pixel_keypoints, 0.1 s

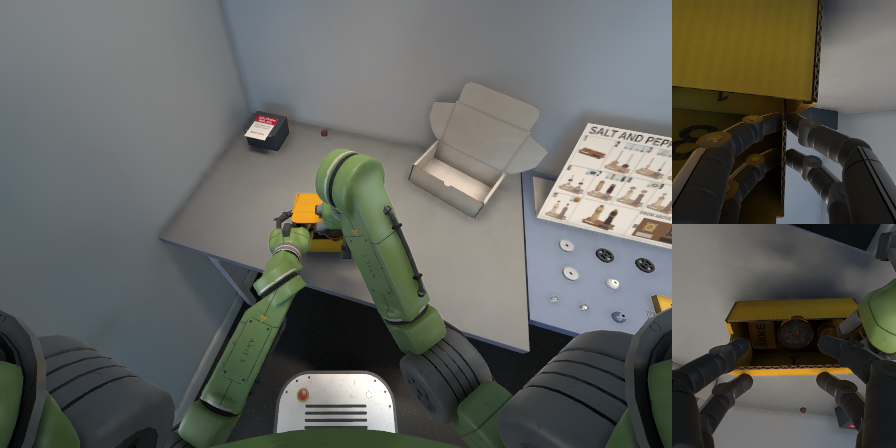R 21 0 629, 1 22 98, -100 -1 1, 60, tips 18 -38 146, 18 38 147, -18 38 146, -18 -38 146. L -105 -11 743, 0 -50 87, -100 7 4, 0, tips 19 7 147, 18 -7 146, -18 -7 147, -18 7 146. Base. Head 0 57. Camera 723, 0 -54 -84

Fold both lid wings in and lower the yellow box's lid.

R510476500528498500490498500t500500500i500501500m500500500r500500500 L453530501455493501464492500t500501500i500499500m500499500r500501500 B500500500
